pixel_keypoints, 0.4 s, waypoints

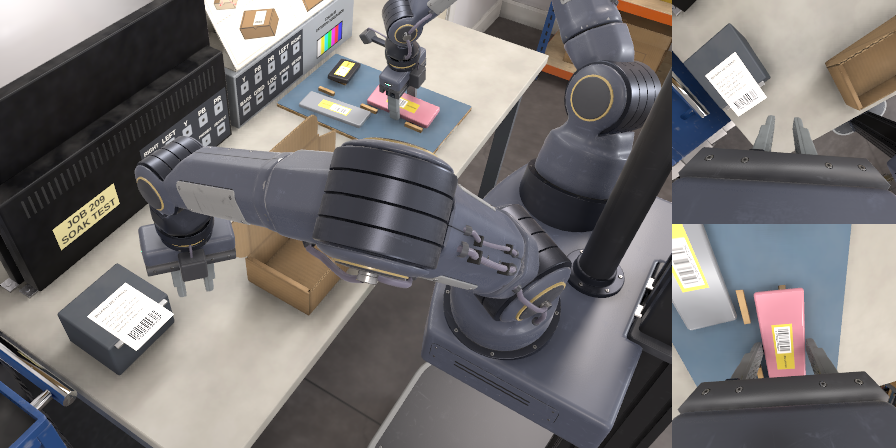R 145 -260 1392, 10 53 84, 55 -73 40, 62. L -193 82 887, -9 61 79, 95 -19 25, 26. Base. Camera 875, 3 -68 -74

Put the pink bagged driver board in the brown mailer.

R565257500557336501574302499 L351510500375582500342593500 B500500500
